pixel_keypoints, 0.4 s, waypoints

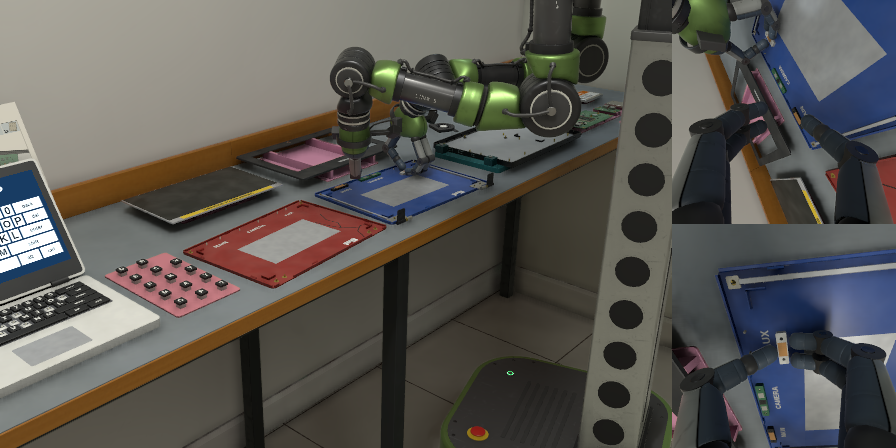R 158 -114 1803, 1 92 40, 70 28 -66, 11, tips 0 -15 129, 12 14 131, -12 13 130. L 45 -135 1631, 9 29 95, -6 96 -29, 36, tips 0 28 145, 12 -26 146, -12 -26 146. Base. Camera 605, -1 -92 -39

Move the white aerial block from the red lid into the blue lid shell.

R571344500566421498573424502t500502500i500492500m500495500 L517363500521420499522377501t500500500i500500500m500500500 B500500500
